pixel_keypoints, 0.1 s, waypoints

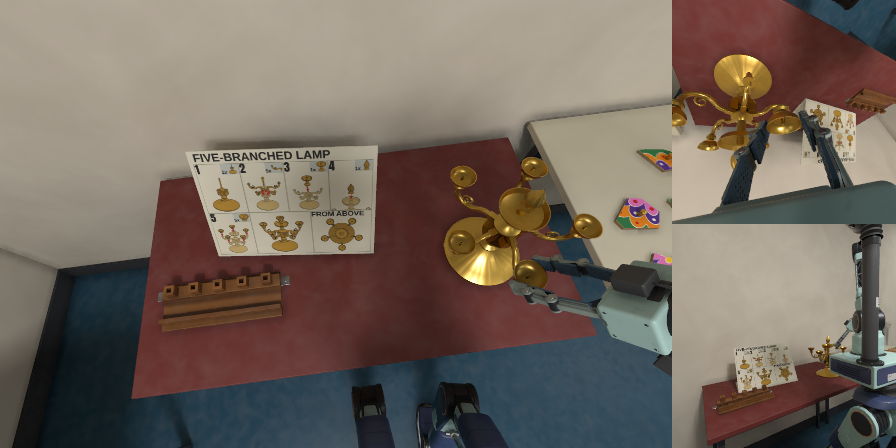R 340 90 542, -37 -8 93, -75 62 -24, 54. Base. Camera 814, -4 -42 -90

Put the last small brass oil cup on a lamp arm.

R794619555729564540703593554 B500500500
